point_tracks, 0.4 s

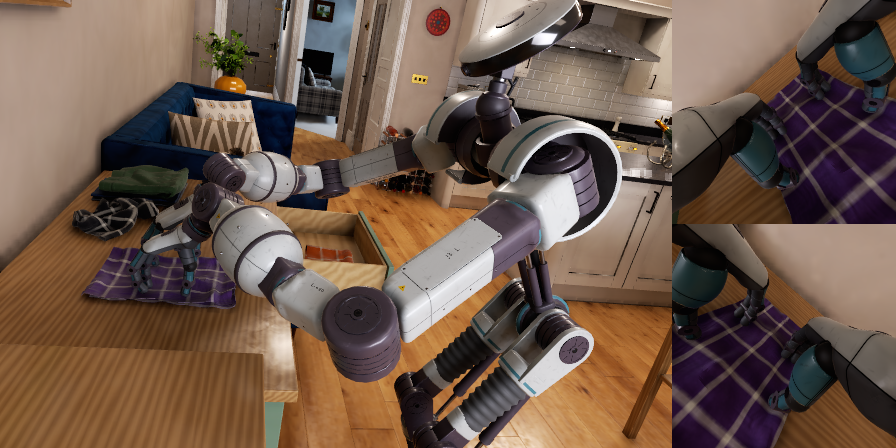R -414 86 1269, -15 93 35, -93 0 -38, 70, tips 21 13 153, 30 103 155, 6 103 155. L -390 141 1138, -14 92 35, 99 16 -2, 70, tips 21 -13 153, 30 -103 155, 6 -103 155. Base. Camera 1436, 15 -92 -35
0: (174.7, 213.0, 1.228)
1: (191.3, 256.3, 1.286)
2: (154.5, 257.1, 1.252)
3: (0.021, 0.013, 0.153)
4: (0.030, 0.103, 0.155)
5: (0.006, 0.103, 0.155)
10: (166.0, 236.9, 1.095)
11: (183.9, 287.9, 1.137)
12: (145.7, 281.5, 1.139)
13: (0.021, -0.013, 0.153)
14: (0.030, -0.103, 0.155)
15: (0.006, -0.103, 0.155)
base: (0.000, 0.000, 0.000)

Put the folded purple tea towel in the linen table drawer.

0: (174.6, 216.0, 1.230)
1: (191.1, 259.2, 1.289)
2: (154.3, 260.0, 1.255)
3: (0.022, 0.013, 0.153)
10: (165.8, 239.8, 1.098)
11: (183.7, 290.7, 1.139)
12: (145.5, 284.2, 1.141)
